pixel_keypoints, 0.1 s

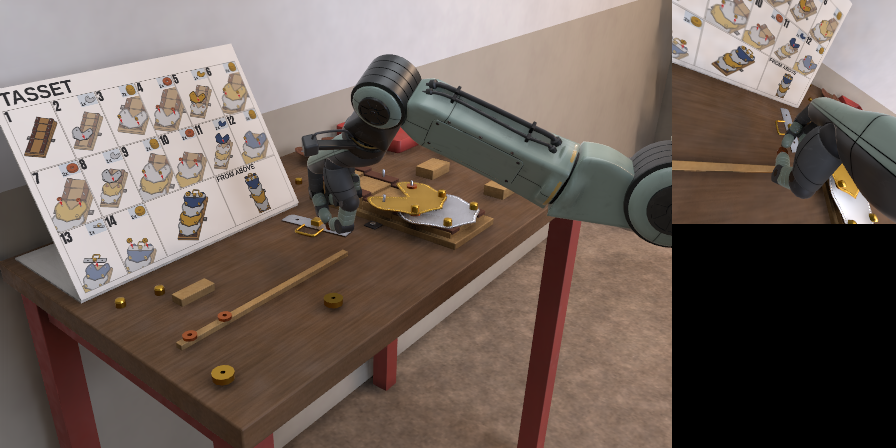R -5 4 986, 0 90 43, -40 -39 83, 3, tips 22 39 129, 25 69 131, 8 53 78, -13 51 69. Base. Camera 1277, -1 -90 -43

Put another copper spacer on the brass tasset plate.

R515368538518482539513475535t501504498i501497498m500499501r500500501
